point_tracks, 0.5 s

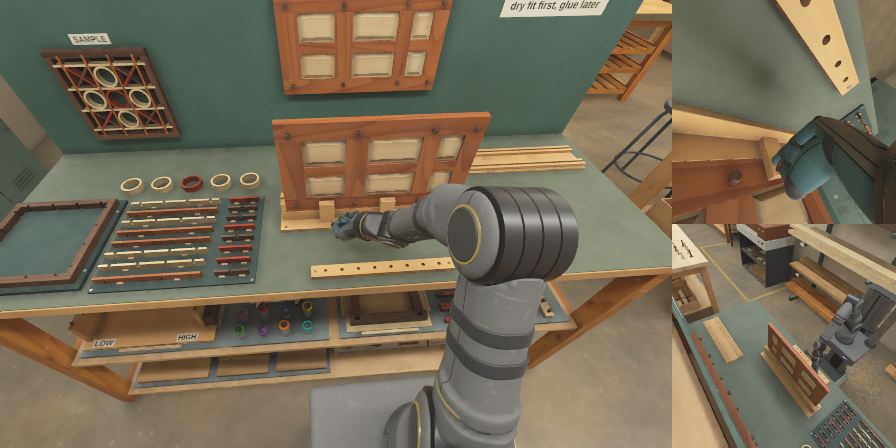R 17 -23 788, -20 -58 79, -68 67 32, 0, tips 17 37 67, 15 39 104, 5 37 62. Base. Head -5 48. Camera 1493, 0 -67 -74
0: (353.0, 243.8, 0.693)
1: (344.2, 211.5, 0.784)
2: (338.9, 216.7, 0.791)
3: (0.017, 0.037, 0.067)
4: (0.015, 0.039, 0.104)
5: (0.005, 0.037, 0.062)
base: (0.000, 0.000, 0.000)
head: (-0.086, 0.839)

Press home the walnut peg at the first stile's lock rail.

0: (365.7, 233.7, 0.708)
1: (356.5, 203.2, 0.801)
2: (351.6, 208.7, 0.808)
4: (0.015, 0.040, 0.104)
head: (-0.088, 0.839)
